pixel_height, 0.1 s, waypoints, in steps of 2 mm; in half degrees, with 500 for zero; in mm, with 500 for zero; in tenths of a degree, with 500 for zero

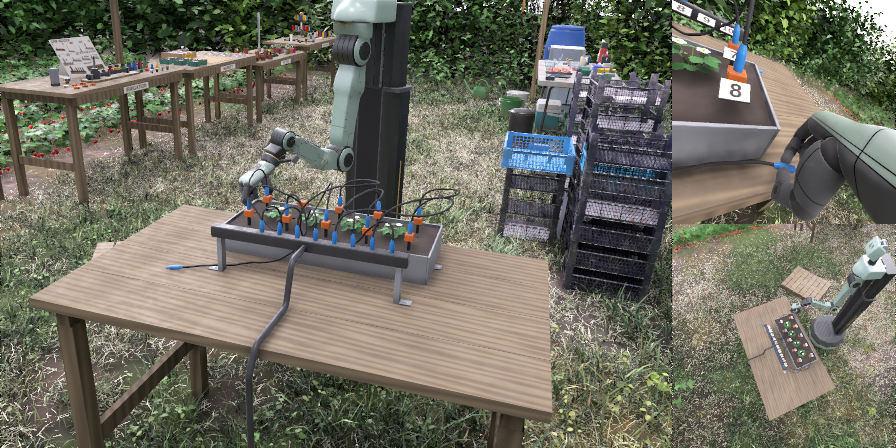R -247 718 1859, 4 99 -15, -82 -5 -57, 0, tips 22 41 129, 25 66 131, 8 54 75, -13 52 67. Base. Camera 1507, 1 38 93, 100 -3 0

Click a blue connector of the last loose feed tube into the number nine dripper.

R237204403504489496499t501510496i502491495m500500500r500500500 B500500500
